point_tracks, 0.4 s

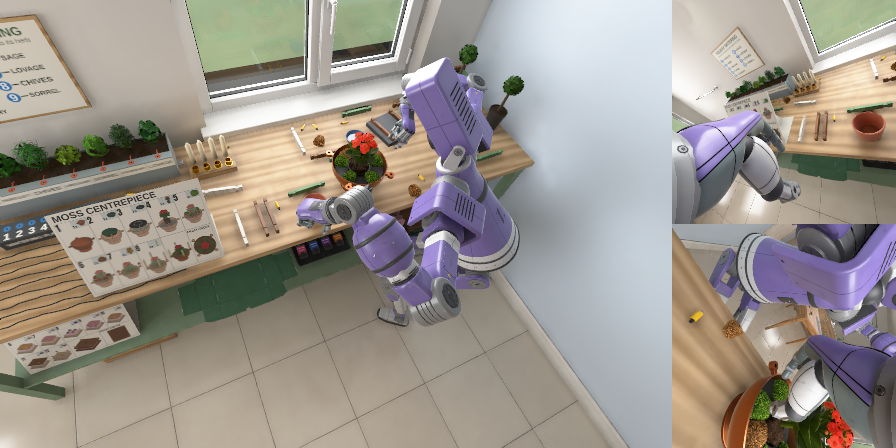R 228 -325 1362, -57 60 57, 38 80 -46, 23, tips 15 20 125, 15 74 126, 6 43 74, -10 40 66. L -62 4 957, -9 54 84, 87 45 -19, 33, tips 15 -14 124, 15 -80 125, 7 -44 74, -10 -40 66. Base. Camera 1947, 9 -53 -84
0: (414.3, 116.5, 1.294)
1: (390.5, 136.4, 1.372)
2: (395.6, 144.0, 1.352)
3: (0.015, 0.020, 0.125)
4: (0.015, 0.074, 0.126)
5: (0.006, 0.043, 0.074)
6: (-0.010, 0.040, 0.066)
10: (314.4, 198.6, 0.856)
11: (320.8, 228.8, 0.952)
12: (304.4, 220.1, 0.962)
13: (0.015, -0.014, 0.124)
14: (0.015, -0.080, 0.125)
15: (0.007, -0.044, 0.074)
16: (-0.010, -0.040, 0.066)
base: (0.000, 0.000, 0.000)

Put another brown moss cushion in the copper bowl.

0: (410.6, 108.5, 1.273)
1: (387.2, 125.9, 1.365)
2: (390.2, 135.4, 1.338)
3: (0.015, 0.013, 0.125)
4: (0.015, 0.080, 0.126)
10: (314.2, 198.6, 0.856)
11: (320.7, 228.8, 0.952)
12: (304.2, 220.1, 0.962)
16: (-0.010, -0.040, 0.065)
